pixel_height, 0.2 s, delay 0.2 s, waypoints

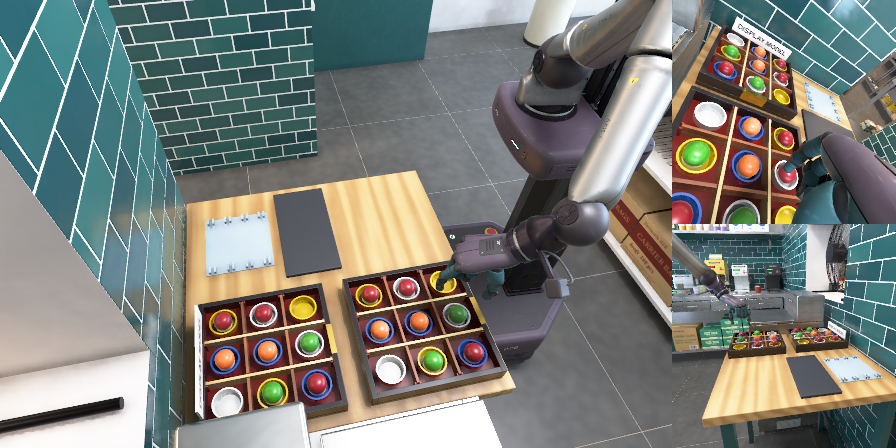R 232 702 432, -4 100 0, -98 -4 19, 46, tips 15 5 125, 15 89 125, 7 43 74, -10 40 66, -21 39 59. Base. Camera 831, 0 77 64, 100 0 0

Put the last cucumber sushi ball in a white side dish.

R460274175500500500501t500499500i500500500m500500499r500500500l499500500 B500500500
